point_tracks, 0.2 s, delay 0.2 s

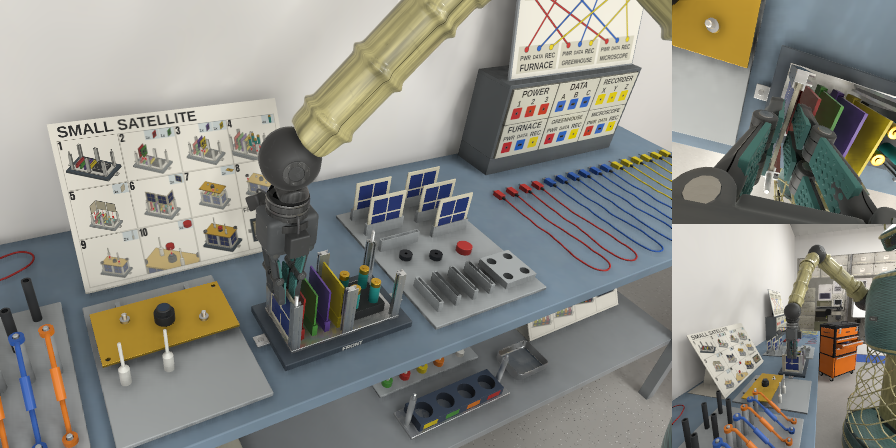R -84 98 894, -10 81 58, 88 -21 44, 12. Camera 1518, 9 -81 -57
0: (285.7, 223.4, 0.825)
1: (273.3, 286.6, 0.887)
2: (291.4, 281.5, 0.901)

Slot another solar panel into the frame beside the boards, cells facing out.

0: (288.1, 210.5, 0.816)
1: (275.2, 275.1, 0.878)
2: (293.8, 270.4, 0.892)
